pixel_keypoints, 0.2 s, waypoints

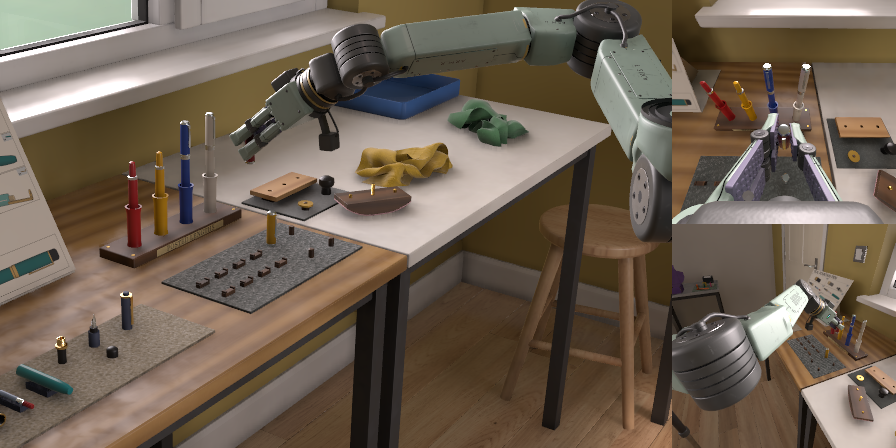R -130 -126 1694, -66 43 61, 54 -29 79, 13. Base. Camera 680, 4 -93 -37

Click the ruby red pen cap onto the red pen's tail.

R419295479364358483373353477 B500500500
